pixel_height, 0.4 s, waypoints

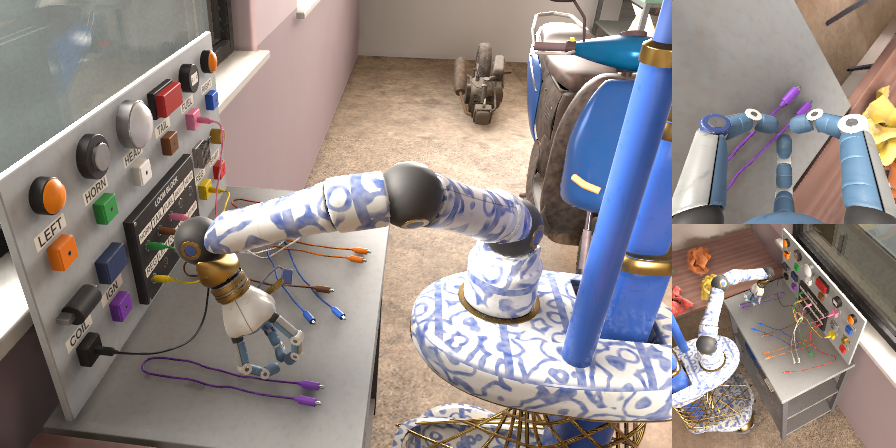R -82 695 713, 50 85 -17, 12 -26 -96, 15, tips 0 -15 133, 14 8 133, -14 8 133. Base. Camera 742, 0 51 86, 100 -1 0

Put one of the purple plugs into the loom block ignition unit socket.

R299383008500500499499t500500500i501500500m500500500 B500500500
